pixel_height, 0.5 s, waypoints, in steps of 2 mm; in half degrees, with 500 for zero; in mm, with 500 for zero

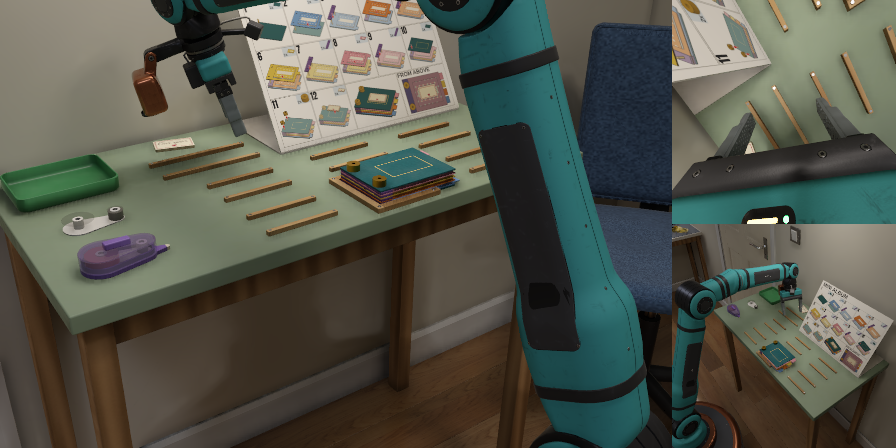R -174 459 1269, 28 96 8, 28 0 -96, 86. Camera 1340, 0 46 89, 100 0 0

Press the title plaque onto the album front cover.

R204113438505415494500
